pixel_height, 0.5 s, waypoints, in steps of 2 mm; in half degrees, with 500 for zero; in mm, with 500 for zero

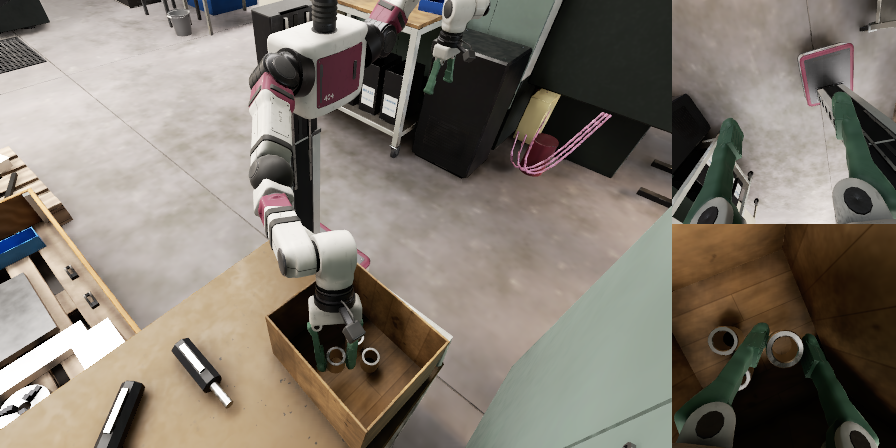R 23 636 265, 5 89 -45, -100 0 -10, 35. L 339 509 1086, 0 100 0, -68 0 -74, 100. Camera 1608, 3 73 68, 100 -4 0

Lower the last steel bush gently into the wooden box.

R334367465500500500465 L438083549
